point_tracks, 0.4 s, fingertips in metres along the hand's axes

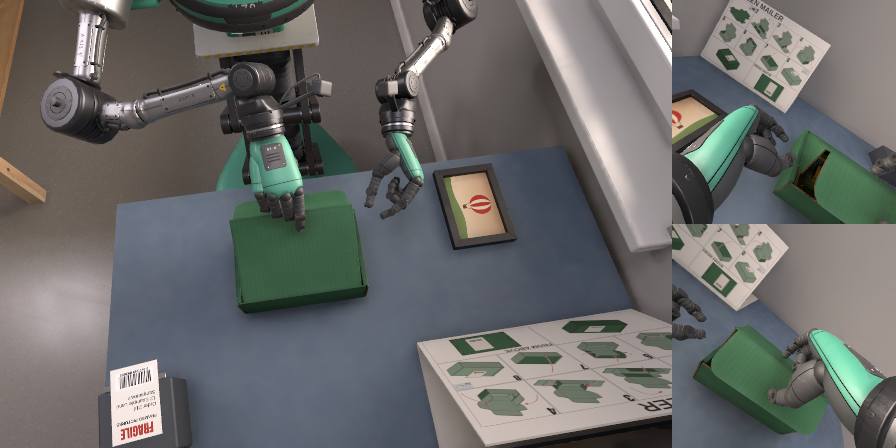R -71 -23 723, 6 61 79, 26 75 -60, 37, tips 15 10 125, 15 80 125, 6 44 74, -10 40 66, -21 39 59. L 78 -31 763, -57 81 16, -77 -59 24, 9, tips 15 -30 124, 15 -64 125, 7 -43 74, -10 -40 66, -21 -39 60. Base. Camera 1626, 0 -40 -92
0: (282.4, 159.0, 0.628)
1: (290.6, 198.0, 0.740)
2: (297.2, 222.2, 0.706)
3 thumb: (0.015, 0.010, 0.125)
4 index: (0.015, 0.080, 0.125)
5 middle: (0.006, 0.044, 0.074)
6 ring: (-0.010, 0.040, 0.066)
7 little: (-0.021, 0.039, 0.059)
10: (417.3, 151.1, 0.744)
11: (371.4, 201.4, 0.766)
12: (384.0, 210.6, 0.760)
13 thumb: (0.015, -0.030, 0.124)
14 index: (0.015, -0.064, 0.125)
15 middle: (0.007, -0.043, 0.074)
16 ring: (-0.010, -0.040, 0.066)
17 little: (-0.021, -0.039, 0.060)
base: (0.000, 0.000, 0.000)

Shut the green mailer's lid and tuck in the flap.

0: (282.4, 159.7, 0.628)
1: (291.0, 200.0, 0.738)
2: (296.8, 221.4, 0.708)
3 thumb: (0.016, 0.017, 0.125)
4 index: (0.015, 0.081, 0.125)
5 middle: (0.006, 0.044, 0.075)
7 little: (-0.021, 0.039, 0.060)
10: (434.5, 163.3, 0.706)
11: (382.0, 207.3, 0.756)
12: (392.3, 218.8, 0.746)
13 thumb: (0.015, -0.029, 0.124)
15 middle: (0.007, -0.044, 0.075)
16 ring: (-0.010, -0.040, 0.065)
